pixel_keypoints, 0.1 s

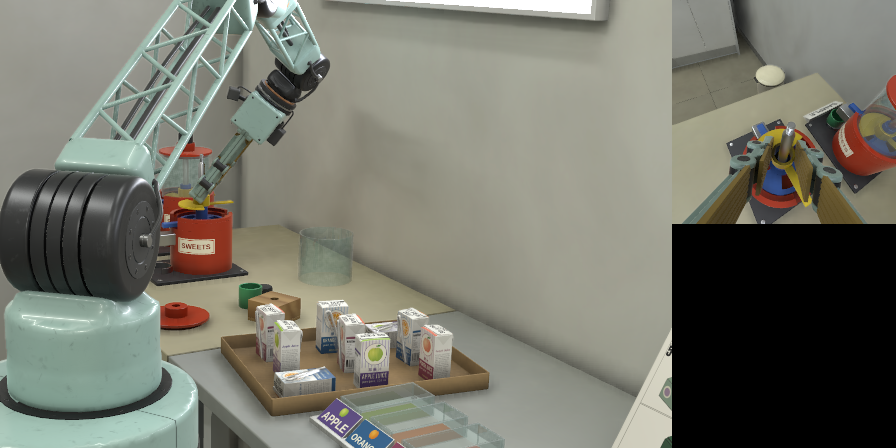R -278 -76 2206, -62 74 26, 12 -23 97, 33. Base. Camera 625, 3 -97 -23

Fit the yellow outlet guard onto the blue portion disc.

R402385500367450508369448493 B500500500
